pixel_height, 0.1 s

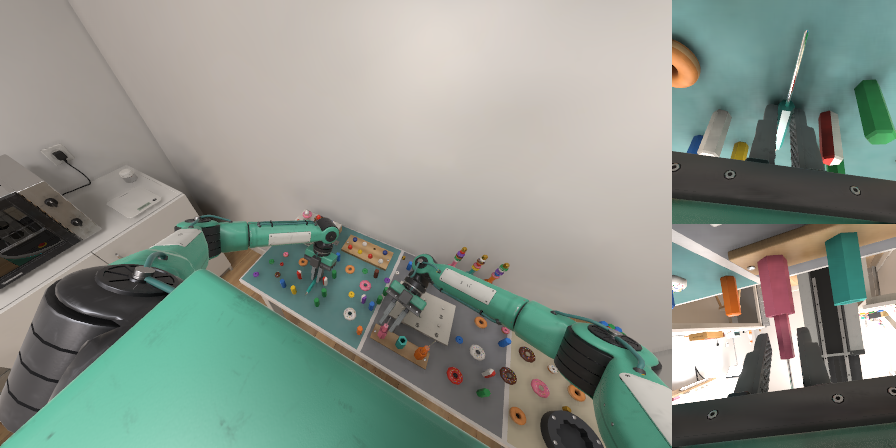R 154 704 224, -61 45 -65, 73 0 -68, 25. L -76 774 417, -21 91 -36, 87 0 -49, 13. Base. Camera 790, 0 75 67, 100 0 0

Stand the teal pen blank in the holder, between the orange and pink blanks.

R387323087500500500500 L315276017500500500494 B500500500
